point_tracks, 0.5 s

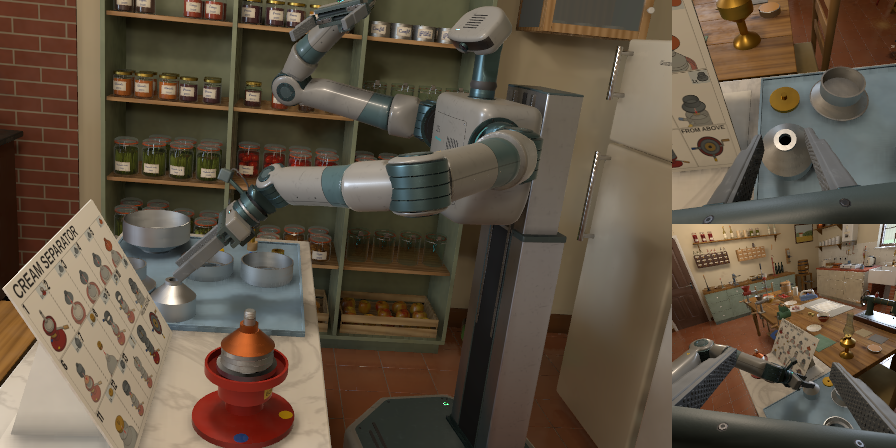R -38 -455 1549, -38 53 -76, -88 5 48, 128. L -311 90 1345, -76 64 9, -14 -29 95, 56. Base. Camera 601, 9 -96 -28
0: (338.2, 13.5, 1.640)
1: (346.9, 21.9, 1.513)
2: (292.0, 34.3, 1.584)
10: (225.5, 229.2, 1.334)
11: (182.8, 260.8, 1.381)
12: (179.7, 274.0, 1.309)
base: (0.000, 0.000, 0.000)

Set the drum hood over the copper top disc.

0: (338.4, 13.4, 1.640)
1: (347.1, 21.8, 1.513)
2: (292.1, 34.1, 1.584)
10: (217.1, 236.3, 1.336)
11: (174.7, 267.5, 1.383)
12: (171.1, 281.1, 1.311)
